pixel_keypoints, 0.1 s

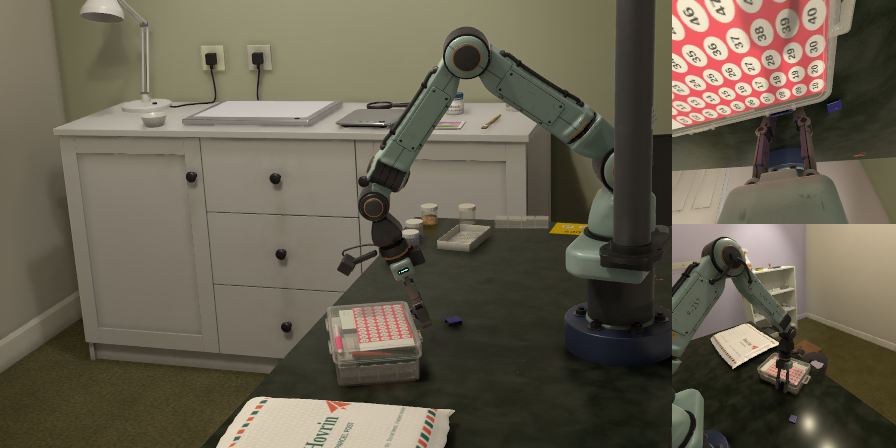R 138 143 1791, 39 88 28, -6 -28 96, 22. Camera 701, -6 -96 -28

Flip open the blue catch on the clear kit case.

R541546501586634502584623497
